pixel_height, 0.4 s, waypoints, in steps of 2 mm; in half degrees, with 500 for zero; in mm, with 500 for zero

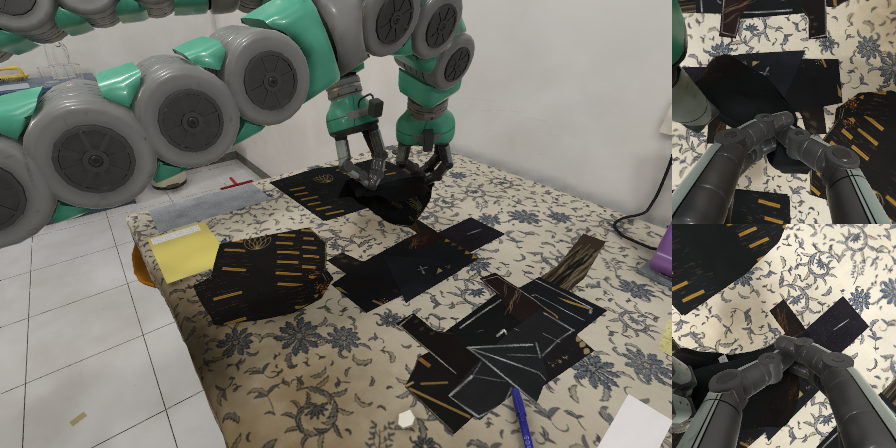R 152 279 634, 10 91 40, 99 -8 -7, 0, tips 0 2 142, 12 0 146, -12 11 144. L 53 277 603, 26 92 -28, -85 7 -52, 0, tips 0 -1 143, 12 1 146, -12 -8 145. Camera 1180, -1 52 86, 100 1 0

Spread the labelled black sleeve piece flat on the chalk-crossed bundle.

R419174451500499500500t500517489i500482490m500489495 L367180452500499500500t500482488i500518490m500513494
